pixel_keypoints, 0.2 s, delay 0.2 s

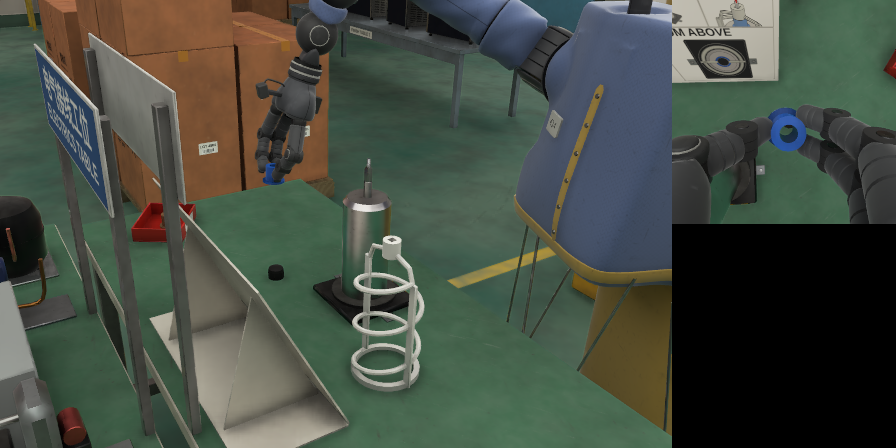R -118 -109 1259, -32 89 32, -44 -44 79, 19, tips 0 -21 175, 15 20 177, -15 22 177. Camera 720, 1 -90 -44

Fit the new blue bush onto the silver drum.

R492274462476370466470364457t500525488i500479492m500477491
